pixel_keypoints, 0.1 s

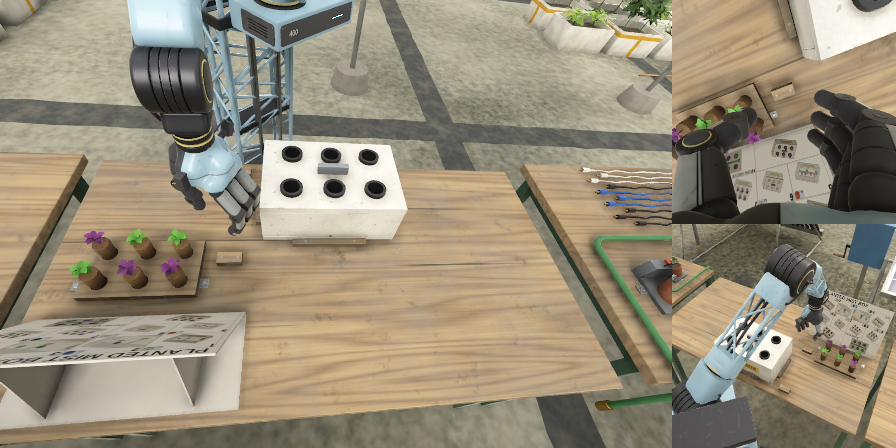R -241 -31 640, -9 58 81, 94 31 -12, 72, tips 0 -49 176, 30 47 178, 0 47 178, -30 47 178. Camera 716, 12 -58 -81

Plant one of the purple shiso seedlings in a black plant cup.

R335440461335487473374517458t500499500i500500500m500500500r500500500
